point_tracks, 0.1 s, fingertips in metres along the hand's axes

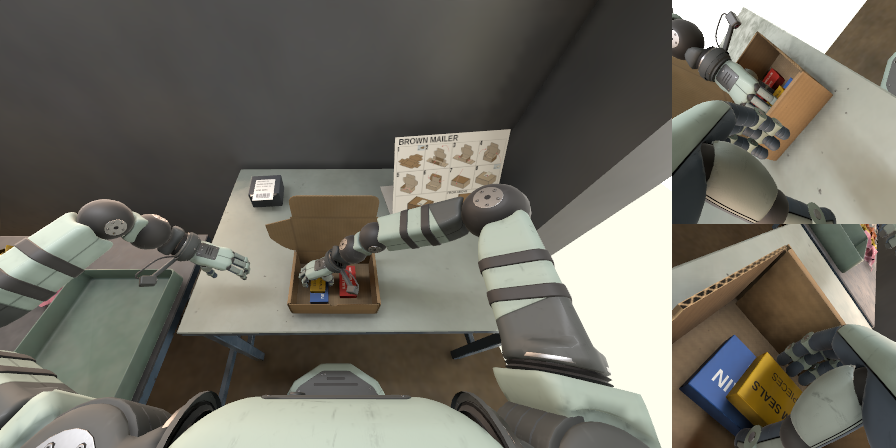R -54 180 680, 0 62 79, -100 0 0, 61, tips 13 3 104, 18 76 106, 4 76 106, -10 76 102. L -278 132 582, 0 60 80, -100 -1 0, 66, tips 13 0 105, 18 -79 105, 3 -79 105, -11 -79 102. Base. Head 0 52. Camera 1464, 0 -61 -79
0: (314.4, 263.6, 0.585)
1: (330.6, 282.3, 0.680)
2: (304.0, 282.3, 0.680)
3 thumb: (0.013, 0.003, 0.104)
4 index: (0.018, 0.076, 0.106)
5 middle: (0.004, 0.076, 0.106)
6 ring: (-0.010, 0.076, 0.102)
10: (207.4, 250.6, 0.486)
11: (211.6, 273.7, 0.582)
12: (244.7, 274.0, 0.582)
13 thumb: (0.013, 0.000, 0.105)
14 index: (0.018, -0.079, 0.105)
15 middle: (0.003, -0.079, 0.105)
16 ring: (-0.011, -0.079, 0.102)
base: (0.000, 0.000, 0.000)
head: (0.001, 0.908)

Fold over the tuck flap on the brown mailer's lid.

0: (313.1, 256.5, 0.550)
1: (330.5, 277.3, 0.645)
2: (302.3, 277.3, 0.645)
3 thumb: (0.012, 0.003, 0.104)
4 index: (0.018, 0.076, 0.105)
5 middle: (0.004, 0.075, 0.106)
